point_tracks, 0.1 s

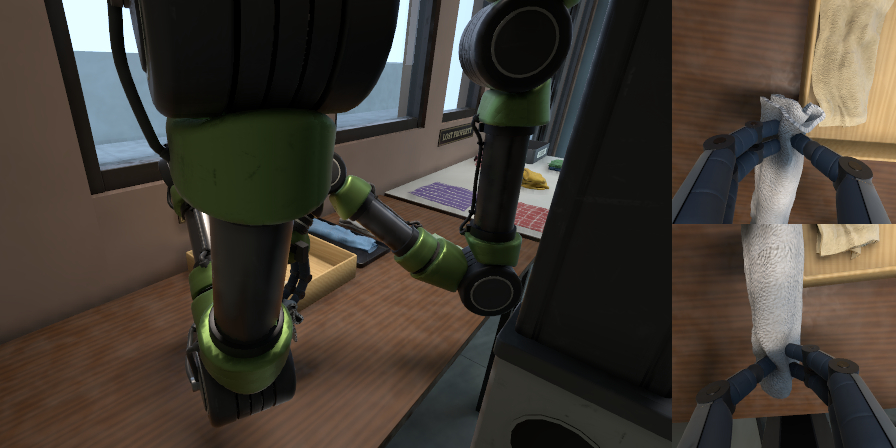R -94 136 667, -10 89 44, 66 -27 70, 8, tips 0 -16 145, 12 9 147, -12 10 146. L -215 88 764, -10 89 44, 67 -27 69, 7, tips 0 14 143, 12 -12 145, -12 -10 145. Base. Camera 546, 4 -91 -41
0: (285.3, 240.6, 0.614)
1: (276.5, 302.3, 0.657)
2: (288.5, 295.8, 0.677)
3: (0.000, -0.016, 0.145)
4: (0.012, 0.009, 0.147)
5: (-0.012, 0.010, 0.146)
10: (228.6, 213.2, 0.711)
11: (236.1, 263.8, 0.773)
12: (224.5, 268.5, 0.754)
13: (0.000, 0.014, 0.143)
14: (0.012, -0.012, 0.145)
15: (-0.012, -0.010, 0.145)
base: (0.000, 0.000, 0.000)

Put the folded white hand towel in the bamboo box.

0: (283.6, 229.9, 0.650)
1: (277.2, 287.9, 0.697)
2: (285.3, 283.8, 0.711)
3: (0.000, 0.001, 0.138)
4: (0.012, -0.005, 0.140)
5: (-0.012, -0.004, 0.141)
10: (229.7, 205.4, 0.747)
11: (235.1, 254.7, 0.807)
12: (227.2, 257.8, 0.793)
13: (0.000, 0.003, 0.139)
14: (0.012, -0.002, 0.141)
15: (-0.012, -0.001, 0.141)
